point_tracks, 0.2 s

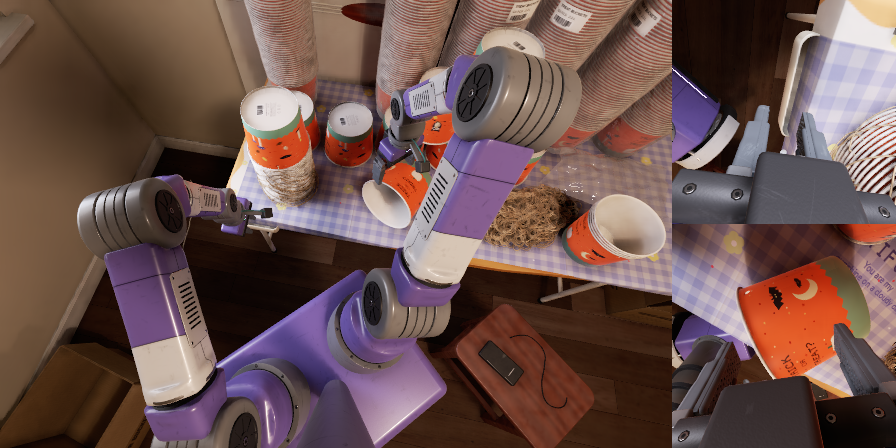R 149 -143 835, 0 39 92, 83 -51 22, 94. L -255 0 940, 4 20 98, 18 -96 19, 30. Camera 1622, 0 -39 -92
0: (401.5, 138.2, 0.724)
1: (375.0, 178.3, 0.822)
2: (409.9, 157.2, 0.847)
10: (233.1, 213.5, 0.822)
11: (249.4, 214.7, 0.944)
12: (245.4, 231.2, 0.935)

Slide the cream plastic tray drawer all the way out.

0: (401.4, 138.2, 0.724)
1: (375.0, 178.3, 0.822)
2: (409.8, 157.2, 0.847)
10: (233.2, 214.9, 0.839)
11: (249.3, 215.8, 0.962)
12: (245.3, 232.1, 0.952)
